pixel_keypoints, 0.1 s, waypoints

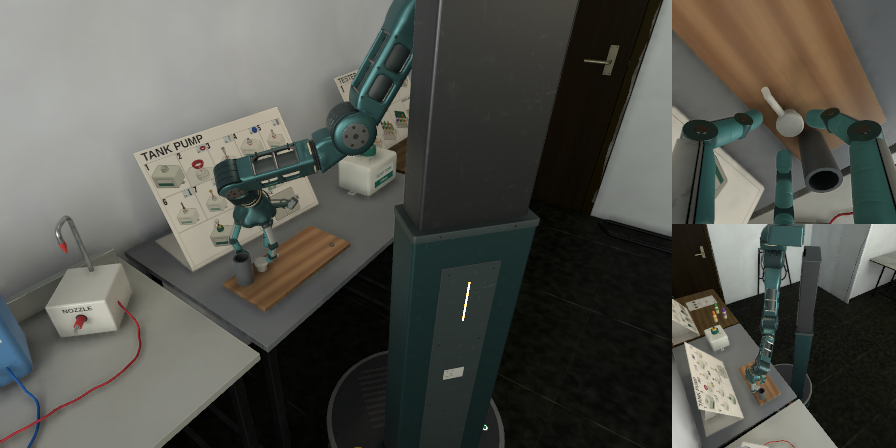R -186 65 1067, 3 84 54, -28 52 -80, 54, tips 0 -35 153, 30 17 152, -31 18 153. Base. Camera 692, -3 -84 -54

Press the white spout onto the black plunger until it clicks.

R418483500430532503417560497t500500500i500500500m500500500 B499500500
